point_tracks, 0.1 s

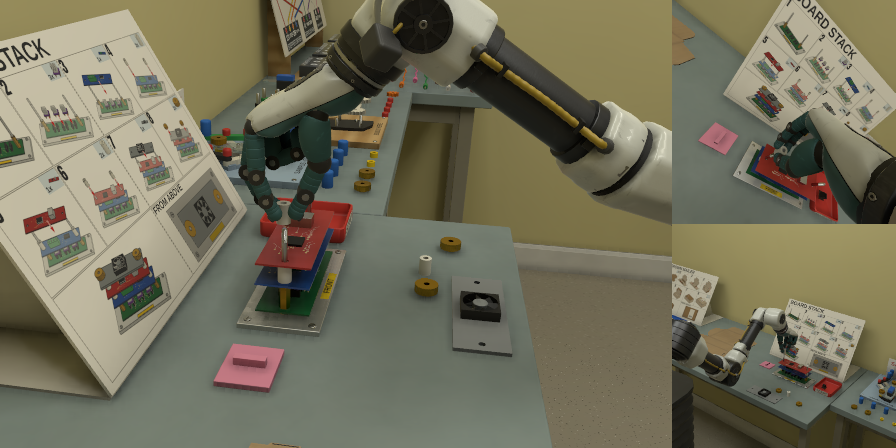R -49 -18 662, -6 92 40, -99 -12 12, 4, tips 15 36 124, 24 54 125, 6 57 126, -10 43 56, -22 42 51. Base. Camera 372, 3 -92 -40
0: (288.0, 79.0, 0.614)
1: (295.9, 205.8, 0.661)
2: (271.0, 202.9, 0.664)
3: (0.015, 0.036, 0.124)
4: (0.024, 0.054, 0.125)
5: (0.006, 0.057, 0.126)
6: (-0.010, 0.043, 0.056)
7: (-0.022, 0.042, 0.051)
base: (0.000, 0.000, 0.000)

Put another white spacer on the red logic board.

0: (288.6, 81.0, 0.615)
1: (293.9, 207.2, 0.662)
2: (273.5, 204.7, 0.664)
3: (0.014, 0.048, 0.120)
4: (0.023, 0.050, 0.124)
5: (0.006, 0.050, 0.123)
7: (-0.021, 0.041, 0.051)
